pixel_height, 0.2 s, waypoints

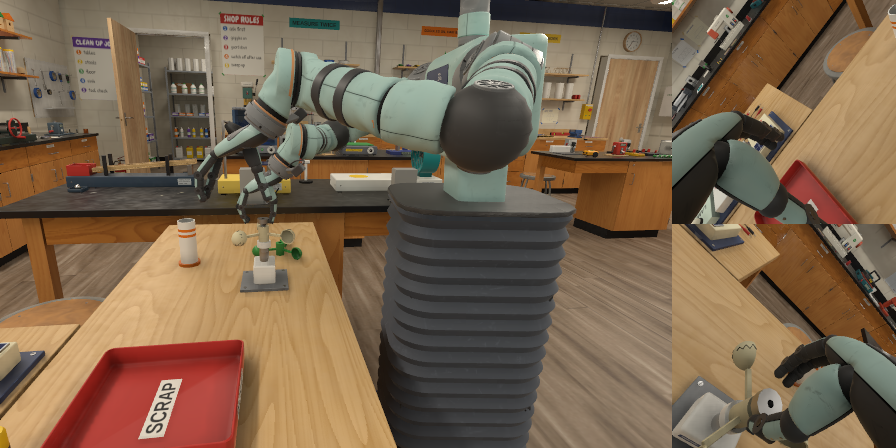R -173 244 862, 0 100 0, -100 0 -3, 43, tips 17 10 105, 20 66 105, 6 66 105. L -158 134 610, 0 100 0, 100 0 0, 81, tips 13 10 103, 18 -89 104, 3 -90 105. Base. Camera 402, 1 28 96, 100 -2 0

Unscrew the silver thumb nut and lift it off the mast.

R246216158500518500499t493502500i500500500m500499500 L234194268500500500500 B500500500
